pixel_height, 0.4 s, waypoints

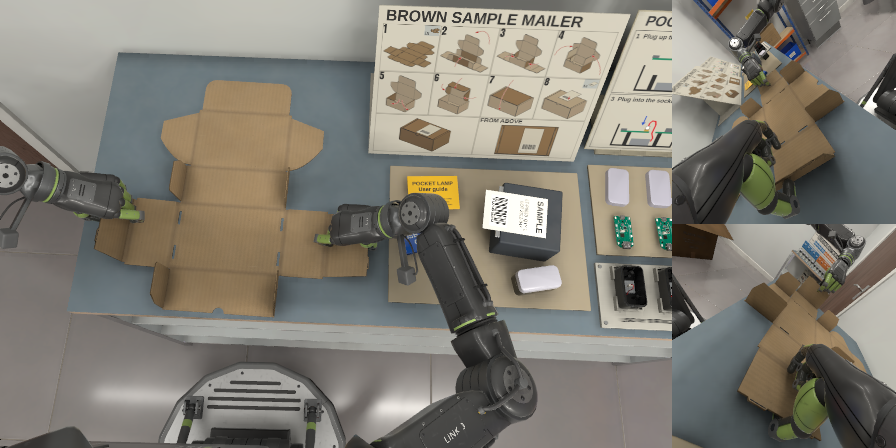R 16 1015 283, -11 99 2, -99 -11 7, 29, tips 15 17 107, 16 78 108, 6 43 74, -10 40 66, -21 39 60. L -402 945 314, 4 100 2, -100 4 5, 30, tips 16 -16 107, 16 -78 108, 6 -43 74, -10 -40 66, -22 -39 60. Base. Camera 1014, 0 95 31, 100 0 0

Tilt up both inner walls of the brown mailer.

R344245000500500500501t500500500i500500500m500500500r500500500l500500500 L116216087500500500501t500500500i500500499l500500500 B500500500
